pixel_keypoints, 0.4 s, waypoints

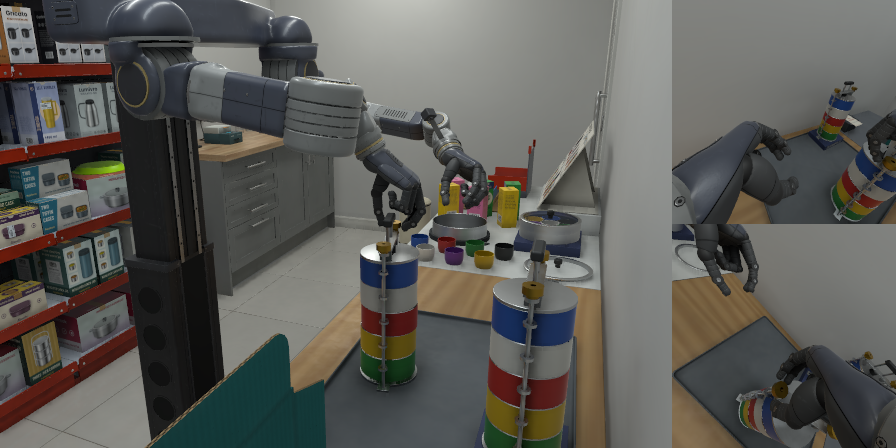R 109 -6 1020, -9 95 31, 98 14 -16, 29, tips 15 25 124, 24 69 125, 7 69 125, -10 41 64, -22 40 58. L 258 -50 1157, -34 86 -38, -81 -6 58, 32, tips 15 -23 124, 23 -70 125, 6 -70 125, -10 -41 66, -21 -39 59. Base. Camera 575, -2 -96 -29

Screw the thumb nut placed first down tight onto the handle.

R564388507547485480567483515t500500500i500499500m500500500r500499501l501500501 L633396499607463501632464498t500500500m500500500r500500500l500500500 B500500500
